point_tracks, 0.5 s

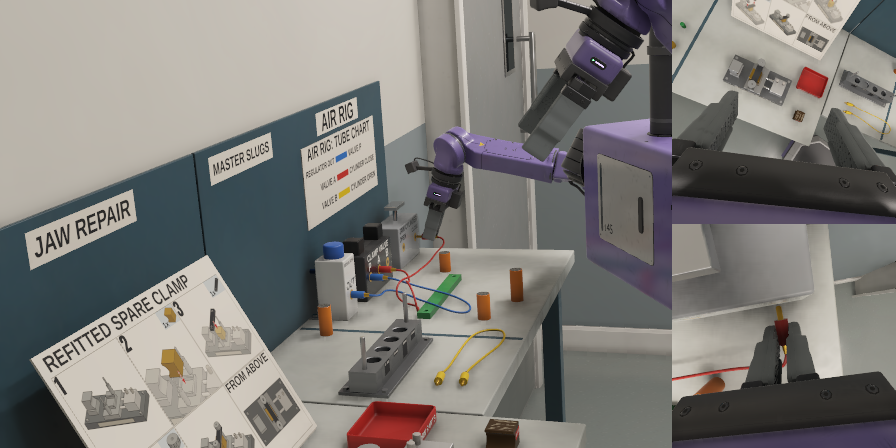R 217 21 2400, -22 91 34, 35 -25 90, 12. L 227 -102 1191, -53 78 34, 12 -32 94, 94. Base. Camera 653, -8 -97 -23
0: (443.2, 183.5, 2.359)
1: (427.9, 233.9, 2.386)
2: (431.7, 230.2, 2.415)
10: (599.4, 45.0, 1.150)
11: (532.2, 121.7, 1.245)
12: (537.7, 146.3, 1.138)
base: (0.000, 0.000, 0.000)

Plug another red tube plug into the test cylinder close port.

0: (432.2, 184.0, 2.366)
1: (417.0, 233.2, 2.398)
2: (419.5, 230.9, 2.417)
10: (599.7, 45.0, 1.150)
11: (532.4, 121.8, 1.244)
12: (538.0, 146.4, 1.138)
base: (0.000, 0.000, -0.001)
